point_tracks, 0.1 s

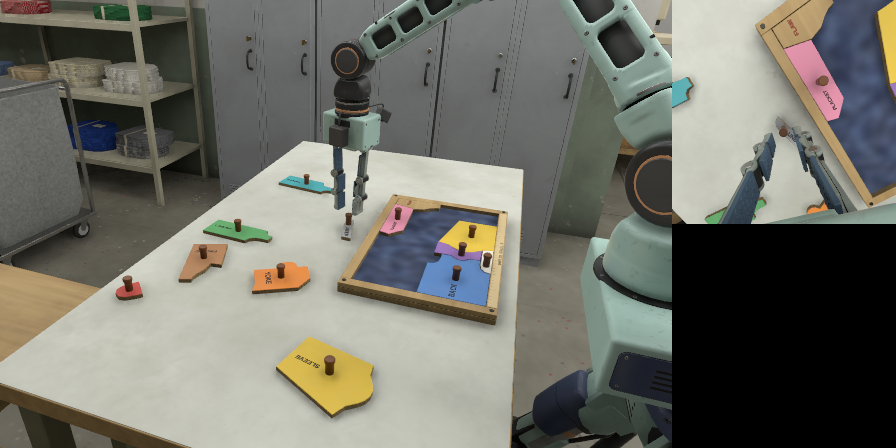R 26 -47 1033, -2 89 45, 80 29 -53, 32. Base. Camera 1335, 2 -89 -45
0: (349.7, 143.5, 0.979)
1: (337.5, 196.8, 1.047)
2: (358.2, 203.5, 1.020)
base: (0.000, 0.000, 0.000)

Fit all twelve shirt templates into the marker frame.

0: (349.7, 149.3, 0.985)
1: (337.6, 201.9, 1.053)
2: (358.2, 208.8, 1.026)
